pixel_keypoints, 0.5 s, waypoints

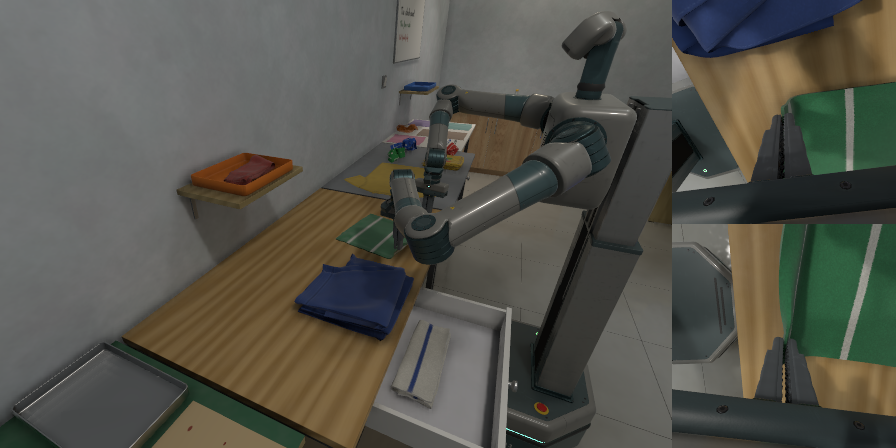R 367 -15 1422, -5 91 40, -81 -28 51, 5. L 227 77 1252, 5 85 53, -81 -28 51, 3. Base. Camera 1479, -1 -88 -48

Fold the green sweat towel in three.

R568439534575480518571481515 L536472542544516519547516522 B500500500
